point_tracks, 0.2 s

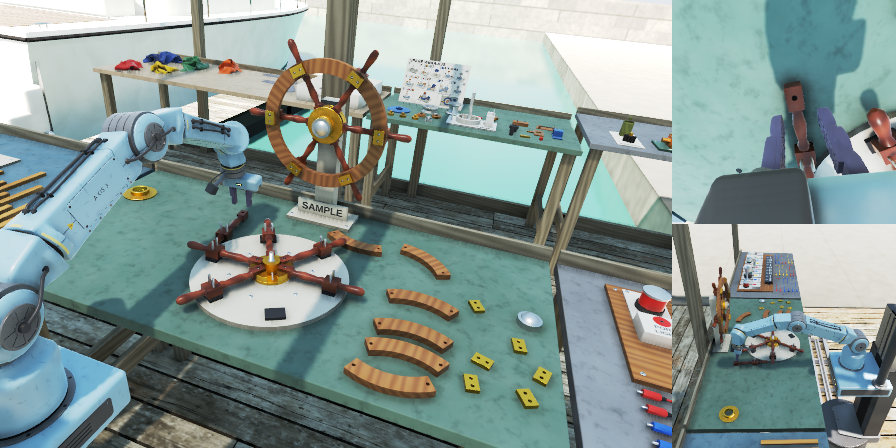R -289 -70 1307, -4 81 59, 96 19 -19, 34. Base. Camera 651, 8 -87 -48
0: (231.4, 162.2, 1.236)
1: (226.8, 197.2, 1.312)
2: (244.0, 200.5, 1.302)
base: (0.000, 0.000, 0.000)

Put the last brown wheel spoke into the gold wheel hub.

0: (231.0, 162.6, 1.236)
1: (226.5, 197.5, 1.312)
2: (243.6, 200.9, 1.302)
